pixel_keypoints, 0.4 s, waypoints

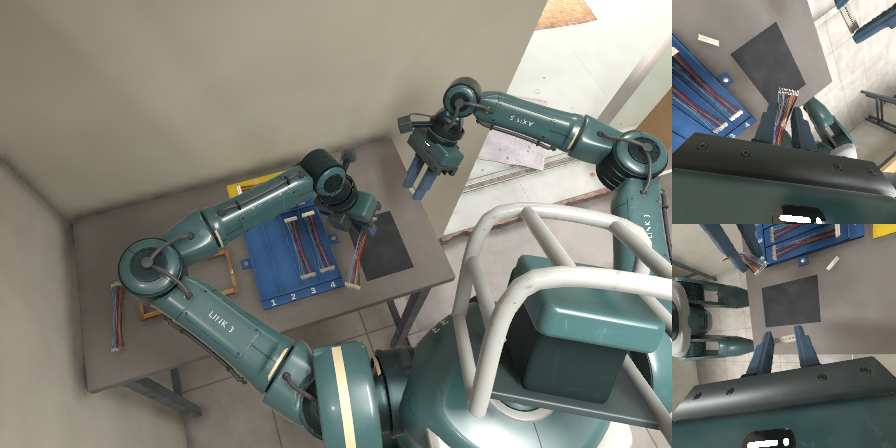R 159 -73 1009, -33 75 58, -41 -66 63, 29. L 56 7 978, 38 44 82, 83 23 -51, 21. Base. Camera 1812, 1 -46 -89

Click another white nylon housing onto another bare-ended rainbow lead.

R596384522577468514570461495 L533453539558498537551490528 B500500500
